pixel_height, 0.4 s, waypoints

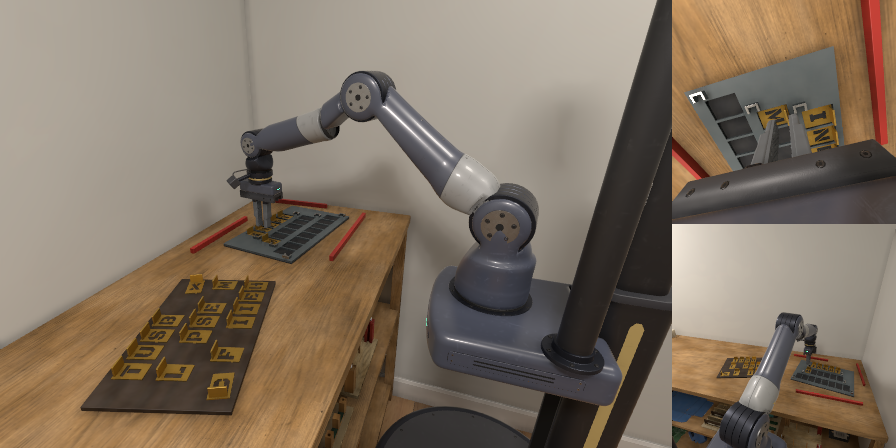R -204 402 966, -1 100 1, -90 -1 43, 17. Base. Camera 468, 0 39 92, 100 -1 0

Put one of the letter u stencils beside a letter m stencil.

R234240074500485501500 B500500500
